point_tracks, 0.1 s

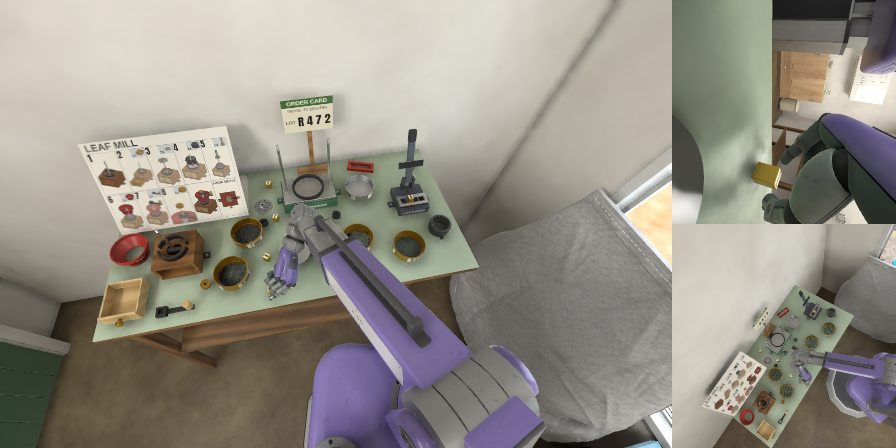R -191 185 850, -74 56 36, 34 79 -52, 18, tips 15 23 122, 15 77 123, 6 36 87, -9 32 78, -18 32 70. Base. Camera 841, 0 -55 -83
0: (298.3, 265.6, 0.806)
1: (268.0, 280.7, 0.859)
2: (271.0, 292.5, 0.840)
3: (0.015, 0.023, 0.122)
4: (0.015, 0.077, 0.123)
5: (0.006, 0.036, 0.087)
6: (-0.009, 0.032, 0.078)
7: (-0.018, 0.032, 0.070)
base: (0.000, 0.000, 0.000)

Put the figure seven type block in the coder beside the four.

0: (298.5, 266.8, 0.812)
1: (269.1, 283.8, 0.862)
2: (271.0, 291.4, 0.849)
3: (0.015, 0.033, 0.122)
4: (0.015, 0.066, 0.123)
5: (0.006, 0.037, 0.087)
6: (-0.009, 0.031, 0.077)
7: (-0.018, 0.032, 0.071)
